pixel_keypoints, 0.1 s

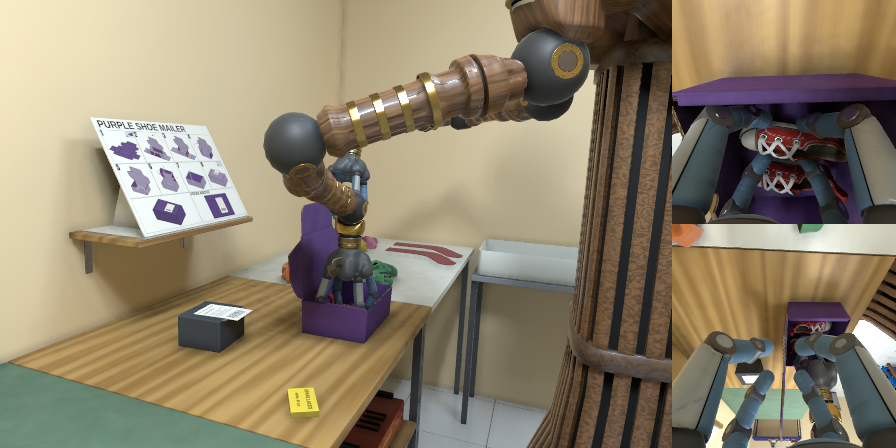R 18 -33 1495, -16 97 -20, 44 -11 -89, 46, tips 0 -33 179, 33 0 179, 0 32 179, -32 0 179. L 29 237 1289, -3 99 15, -92 3 -38, 53, tips 0 35 176, 37 4 176, -1 -37 176, -33 2 176. Base. Camera 471, 3 -99 -16

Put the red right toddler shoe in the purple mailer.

R511426500501484498509480503t500500500i500500500m500500500r500500500 L512573501499641503520638499t500499500i498500500m500501499r502501499 B500500500
